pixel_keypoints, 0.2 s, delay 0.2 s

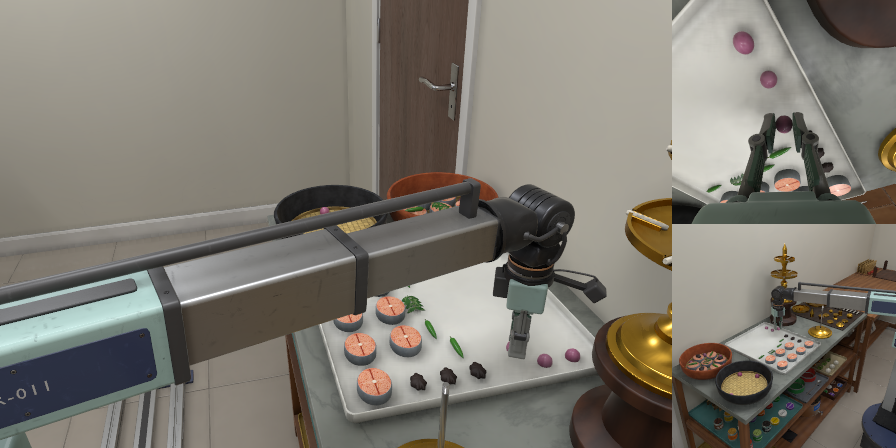R 287 187 871, 4 87 49, -30 47 -83, 22. Base. Camera 647, -3 -87 -48

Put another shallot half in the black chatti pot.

R635518570631600563628618569 B500500500
